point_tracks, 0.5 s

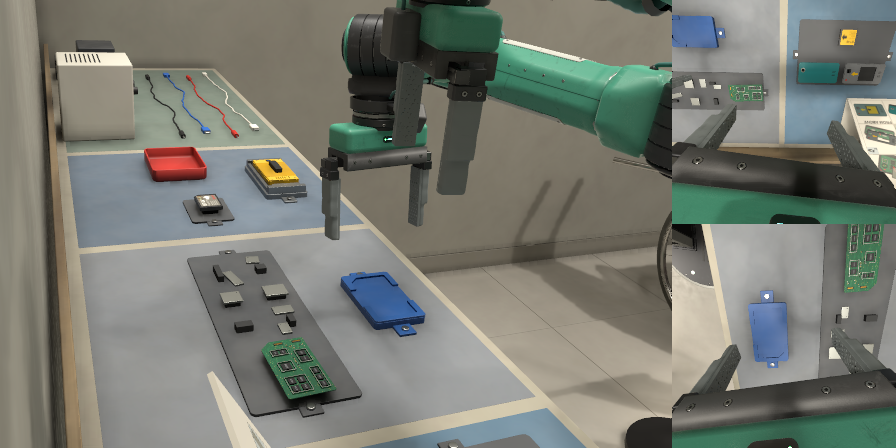R 48 -3 855, -2 95 31, -87 13 -47, 110. L 75 -59 579, -8 91 40, 21 41 -89, 110. Camera 469, 8 -91 -40
0: (378.0, 123.1, 0.819)
1: (417.8, 213.9, 0.886)
2: (327.9, 228.0, 0.825)
10: (445.8, 1.6, 0.531)
11: (453.8, 179.8, 0.521)
12: (402.3, 129.7, 0.637)

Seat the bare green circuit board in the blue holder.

0: (378.0, 127.9, 0.796)
1: (416.2, 219.5, 0.867)
2: (319.4, 230.3, 0.817)
10: (445.6, 1.0, 0.531)
11: (453.3, 179.2, 0.521)
12: (401.9, 129.0, 0.636)
